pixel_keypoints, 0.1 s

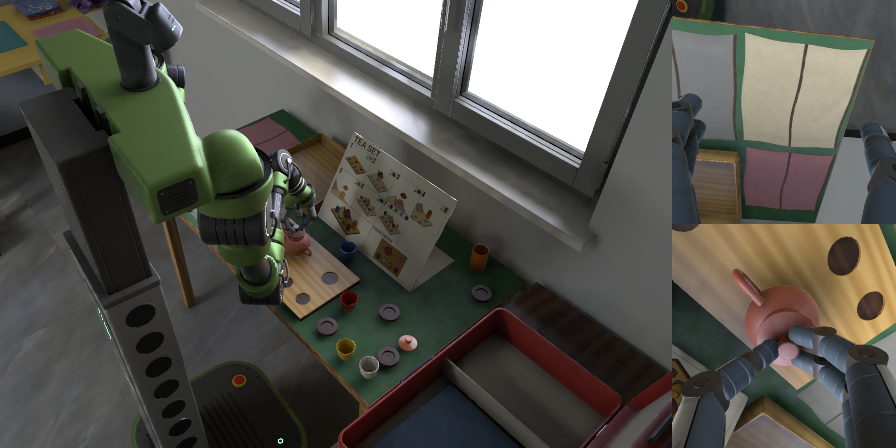R -114 7 1772, -10 73 68, -99 0 -15, 7, tips 0 -12 145, 12 13 146, -12 13 146. L -520 -294 1925, 0 73 69, -65 -52 55, 126, tips 0 75 145, 12 -74 147, -12 -74 147. Base. Camera 1338, 0 -73 -69

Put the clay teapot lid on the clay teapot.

R463458501463504501457504502t500508497i500492498m500492497 L329312500326346500348376500 B500500500
